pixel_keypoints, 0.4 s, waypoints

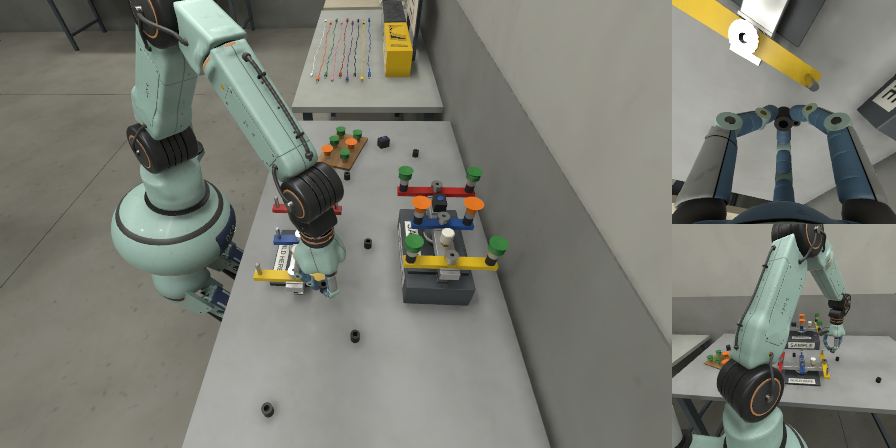R -25 125 710, 5 69 72, 100 1 -7, 16, tips 0 -16 147, 14 8 146, -14 8 146. Base. Camera 723, -3 -69 -73

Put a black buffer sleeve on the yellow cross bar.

R485493491484557486494550501t500504498i495497497m505497498 B500500500
